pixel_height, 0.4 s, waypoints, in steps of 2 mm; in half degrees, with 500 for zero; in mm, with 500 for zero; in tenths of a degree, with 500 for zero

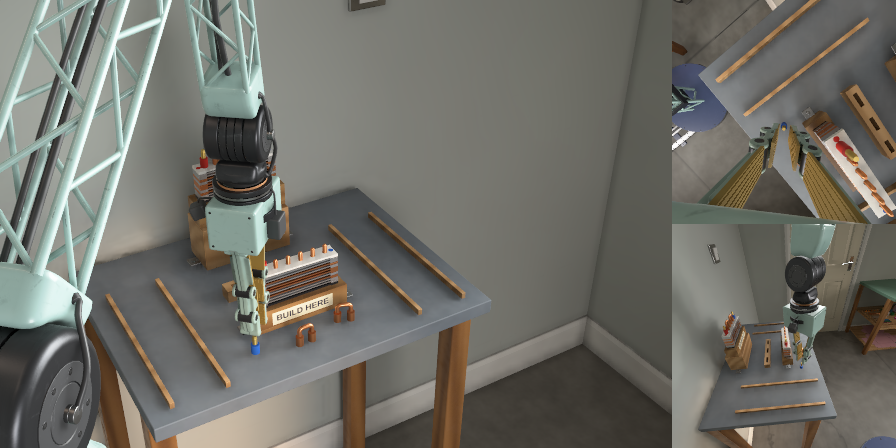R -146 919 1169, 1 100 -1, 26 0 96, 20. Base. Camera 1795, -1 53 85, 100 1 0

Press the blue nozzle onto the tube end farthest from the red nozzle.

R252317436500500501500 B500500500
